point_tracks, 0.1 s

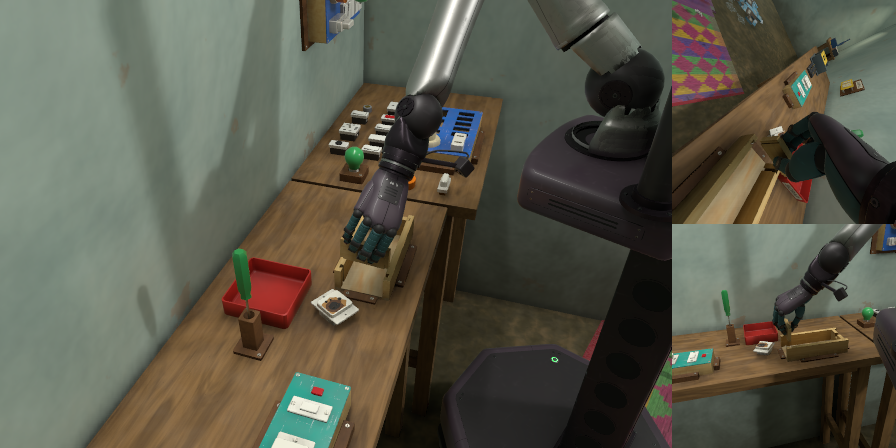R 57 46 926, -33 71 62, -19 60 -78, 6, tips 16 36 124, 22 59 125, 4 56 125, -13 52 121, -28 53 110. Camera 682, -2 -80 -60
0: (397.2, 197.7, 0.851)
1: (369.9, 245.5, 0.936)
2: (367.7, 255.2, 0.916)
3: (0.016, 0.036, 0.124)
4: (0.022, 0.059, 0.125)
5: (0.004, 0.056, 0.125)
6: (-0.013, 0.052, 0.121)
7: (-0.028, 0.053, 0.110)

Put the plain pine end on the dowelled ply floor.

0: (396.7, 201.3, 0.857)
1: (369.6, 249.4, 0.939)
2: (367.9, 257.0, 0.924)
3: (0.015, 0.057, 0.116)
4: (0.021, 0.046, 0.121)
5: (0.005, 0.051, 0.123)
6: (-0.012, 0.049, 0.120)
7: (-0.027, 0.053, 0.110)
